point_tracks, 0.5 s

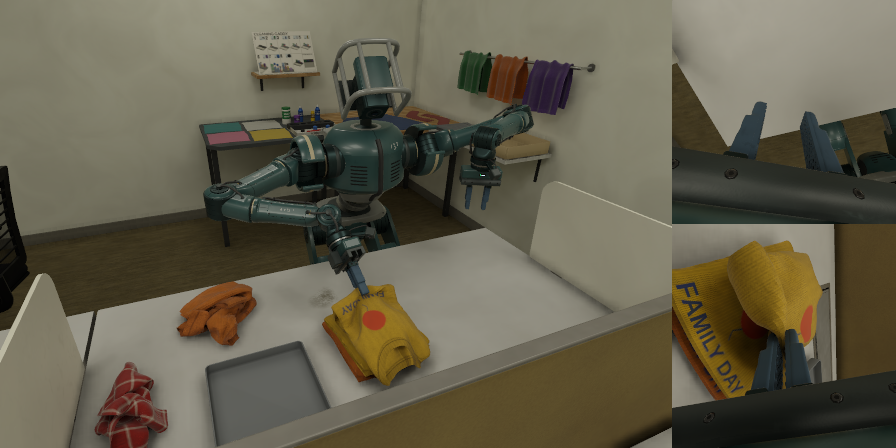R 64 162 981, 39 85 -35, 29 -48 -83, 5. L 426 -58 1239, 1 88 47, -99 -6 12, 36. Base. Camera 706, 0 -89 -46
0: (342.0, 246.7, 1.023)
1: (359.8, 291.7, 0.991)
2: (363.4, 288.1, 0.971)
10: (480.7, 166.8, 1.182)
11: (464.9, 203.5, 1.242)
12: (484.0, 204.5, 1.235)
base: (0.000, 0.000, 0.000)

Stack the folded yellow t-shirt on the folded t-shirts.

0: (337.9, 255.3, 1.055)
1: (356.9, 297.6, 1.013)
2: (359.3, 294.4, 0.997)
10: (480.6, 166.7, 1.183)
11: (464.8, 203.5, 1.242)
12: (483.9, 204.4, 1.235)
